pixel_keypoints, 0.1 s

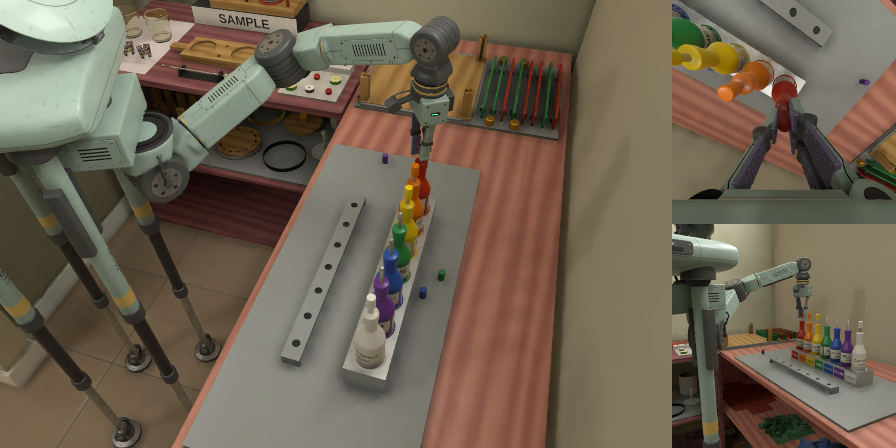R 182 -156 1120, 3 67 74, -21 -72 66, 12. Base. Camera 981, -4 -67 -74

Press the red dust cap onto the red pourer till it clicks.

R591316500587392503584383496 B500500500
